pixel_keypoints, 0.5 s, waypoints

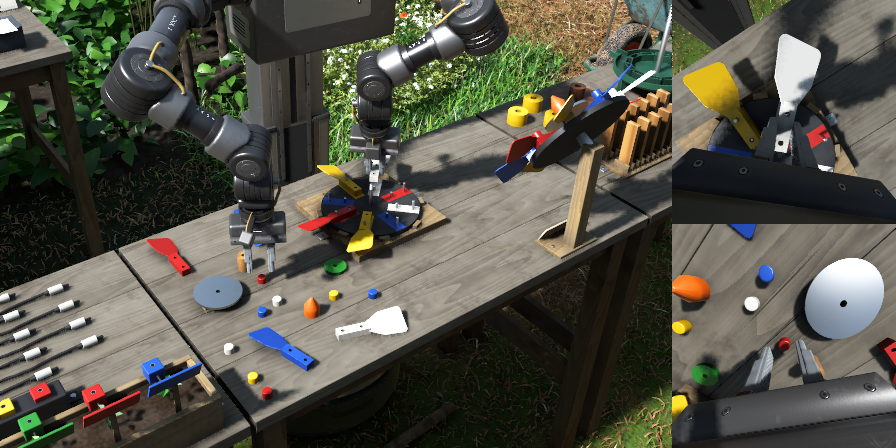R -155 85 1690, 0 80 59, -100 5 -7, 33. L 93 -129 1926, 5 63 78, 99 10 -14, 19. Base. Camera 1119, 0 -81 -59

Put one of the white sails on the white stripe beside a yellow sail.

R421495507 L538367503542422503534420502 B500500500
